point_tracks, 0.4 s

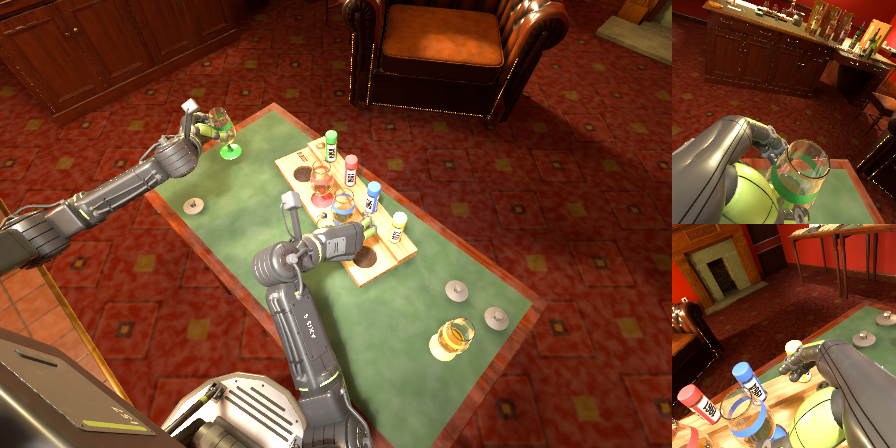R 18 -13 744, 4 -36 93, 100 5 -2, 72, tips 15 3 125, 24 90 125, 6 90 125, -10 40 66, -22 40 59. L -296 -244 898, 51 -23 83, 77 54 -33, 47, tips 15 -12 124, 24 -74 125, 6 -76 125, -10 -41 57, -21 -41 52. Base. Camera 1578, 1 -53 -85
0: (342.5, 239.9, 0.632)
1: (321.6, 215.7, 0.745)
2: (365.5, 218.1, 0.743)
3: (0.015, 0.003, 0.125)
4: (0.024, 0.090, 0.125)
5: (0.006, 0.090, 0.125)
6: (-0.010, 0.040, 0.066)
7: (-0.022, 0.040, 0.059)
10: (176.8, 126.9, 0.799)
11: (227.4, 132.9, 0.887)
12: (209.7, 120.9, 0.910)
13: (0.015, -0.012, 0.124)
14: (0.024, -0.074, 0.125)
15: (0.006, -0.076, 0.125)
16: (-0.010, -0.041, 0.057)
17: (-0.021, -0.041, 0.052)
base: (0.000, 0.000, 0.000)

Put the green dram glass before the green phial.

0: (342.4, 240.7, 0.629)
1: (321.3, 216.3, 0.742)
2: (365.6, 218.7, 0.740)
4: (0.024, 0.091, 0.125)
5: (0.006, 0.091, 0.125)
10: (176.6, 126.0, 0.796)
11: (225.4, 130.7, 0.887)
12: (211.6, 121.4, 0.905)
13: (0.017, -0.031, 0.122)
14: (0.023, -0.064, 0.124)
15: (0.006, -0.066, 0.123)
16: (-0.011, -0.042, 0.056)
17: (-0.021, -0.042, 0.051)
